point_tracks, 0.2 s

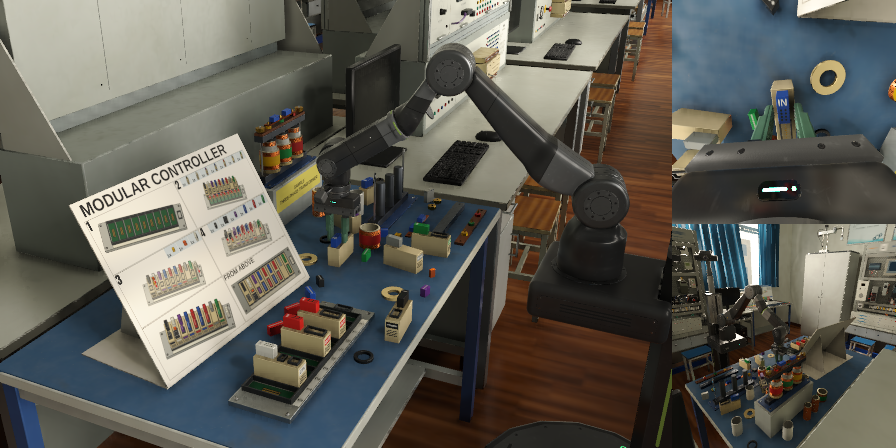R 4 33 1908, 1 91 41, -92 -15 35, 28. Base. Camera 886, -1 -91 -41
0: (336.2, 192.8, 1.858)
1: (345.2, 237.2, 1.899)
2: (328.1, 234.3, 1.916)
base: (0.000, 0.000, 0.000)

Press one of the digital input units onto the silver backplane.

0: (336.2, 193.8, 1.860)
1: (345.2, 238.1, 1.900)
2: (328.1, 235.2, 1.917)
